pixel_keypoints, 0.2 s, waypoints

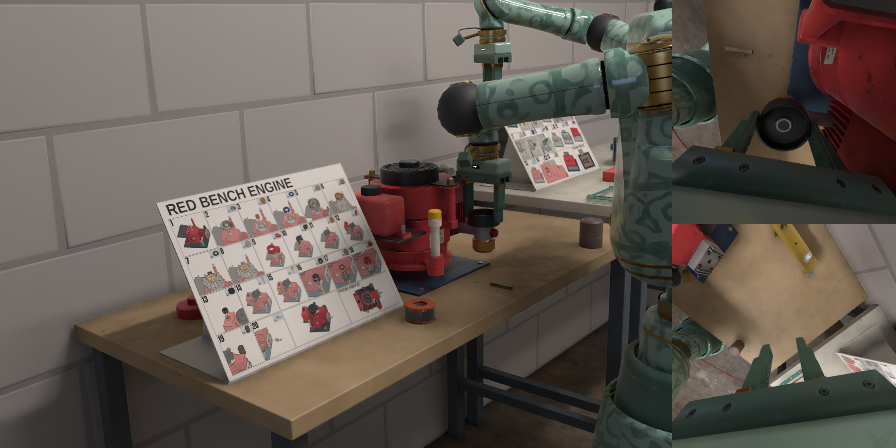R 391 -329 1890, 5 97 24, -29 -21 93, 34. L 315 -21 1612, 5 97 25, -65 -15 74, 67. Base. Camera 1263, -5 -97 -24

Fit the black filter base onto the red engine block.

R654229500 L645408501632487499660495503 B500500500
